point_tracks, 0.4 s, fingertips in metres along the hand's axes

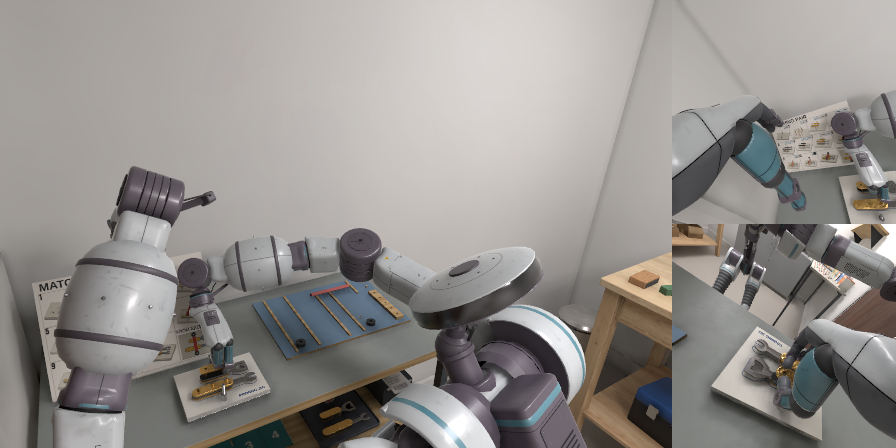R -302 375 1192, -2 93 36, 49 33 -81, 7, tips 25 38 134, 27 76 136, 9 56 79. L -381 70 895, -14 79 60, 70 51 -51, 119, tips 22 14 152, 30 -130 154, 6 -130 154. Base. Camera 884, 3 -92 -40
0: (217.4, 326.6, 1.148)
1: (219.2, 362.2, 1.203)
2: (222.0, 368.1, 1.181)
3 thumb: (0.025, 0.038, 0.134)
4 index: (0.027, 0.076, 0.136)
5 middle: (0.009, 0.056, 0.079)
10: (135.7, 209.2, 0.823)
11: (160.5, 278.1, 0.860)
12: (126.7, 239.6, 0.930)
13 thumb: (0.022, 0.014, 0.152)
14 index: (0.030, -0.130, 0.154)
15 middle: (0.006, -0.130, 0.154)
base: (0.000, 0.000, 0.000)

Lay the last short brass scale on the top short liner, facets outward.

0: (217.4, 328.2, 1.151)
1: (219.6, 364.4, 1.202)
2: (221.7, 368.8, 1.186)
3 thumb: (0.025, 0.052, 0.128)
4 index: (0.030, 0.060, 0.126)
10: (135.6, 209.2, 0.824)
11: (160.4, 278.0, 0.860)
12: (126.6, 239.6, 0.931)
